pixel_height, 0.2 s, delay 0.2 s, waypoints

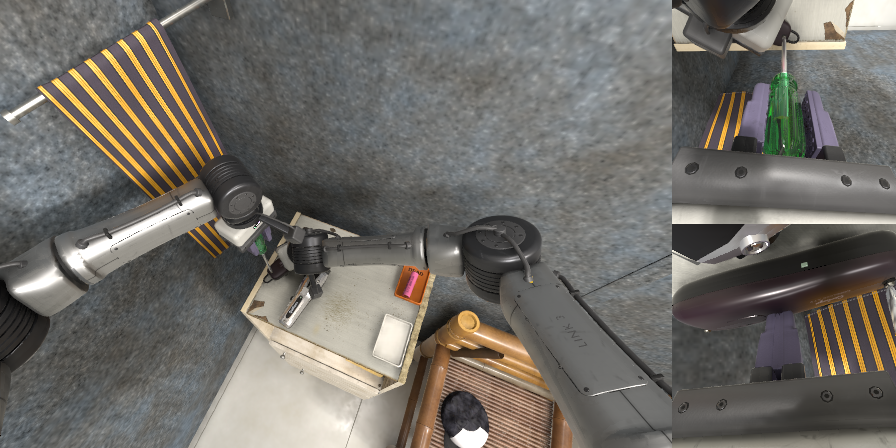R -104 715 349, -33 82 48, -83 0 -56, 0. L -158 573 295, 1 100 -1, -56 0 -83, 28. Base. Head -10 60. Camera 767, 0 87 50, 100 0 0

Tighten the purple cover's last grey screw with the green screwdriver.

R293247050500500500500 L256240189501569500472 B500500500 E502499
